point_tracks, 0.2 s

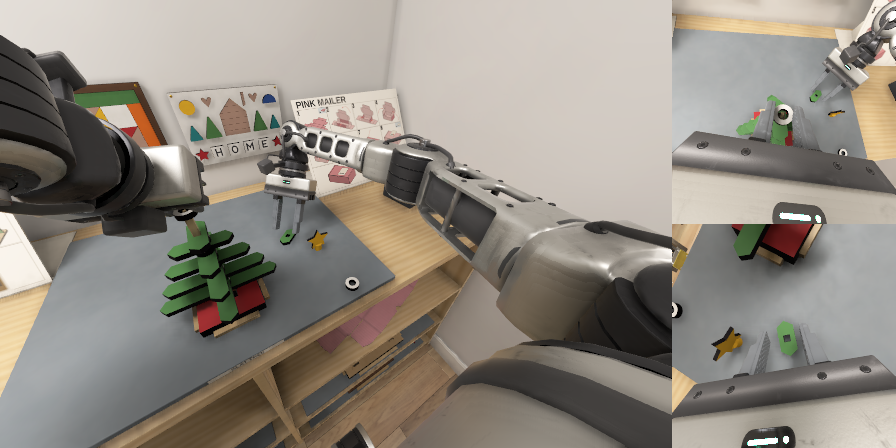R -121 6 547, -15 97 18, -95 -19 23, 42. L -205 -24 297, -20 11 97, 96 -17 22, 25. Base. Head -31 39. Camera 404, 0 -77 -63
0: (291.1, 175.7, 0.525)
1: (296.9, 227.9, 0.539)
2: (273.9, 222.9, 0.554)
10: (109.9, 176.1, 0.180)
11: (198.9, 202.0, 0.302)
12: (161.2, 207.4, 0.292)
base: (0.000, 0.000, 0.000)
head: (-0.542, 0.686)

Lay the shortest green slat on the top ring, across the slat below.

0: (291.8, 182.0, 0.537)
1: (297.6, 232.9, 0.552)
2: (275.0, 227.9, 0.566)
10: (110.8, 179.5, 0.182)
11: (188.8, 205.3, 0.301)
12: (172.1, 207.7, 0.297)
